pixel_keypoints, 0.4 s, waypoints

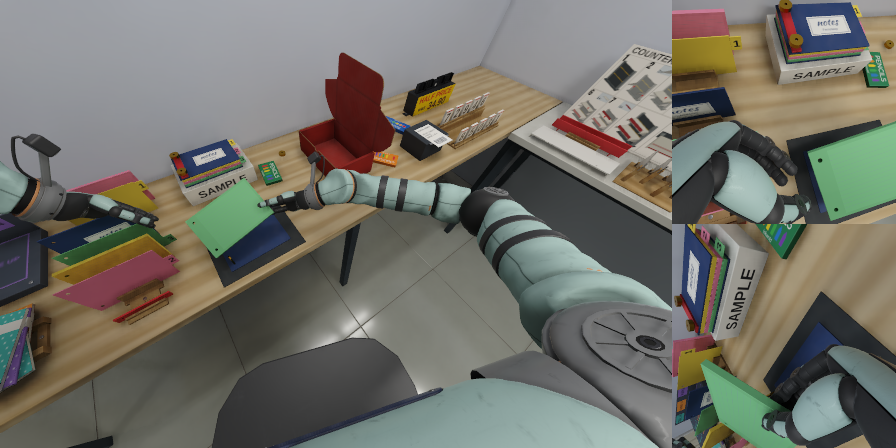R -177 -44 540, -92 18 -36, -32 22 92, 3, tips 12 30 104, 17 45 105, 3 46 105. L -364 -7 434, 80 36 48, 50 5 -87, 20, tips 13 -23 105, 18 -56 105, 3 -55 105. Base. Camera 545, 4 -57 -82

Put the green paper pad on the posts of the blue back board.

R488468540444477564444482549t502516494i500491496m500496499 L228454502310495495316493507t500500500i500500500m500500499 B500500500
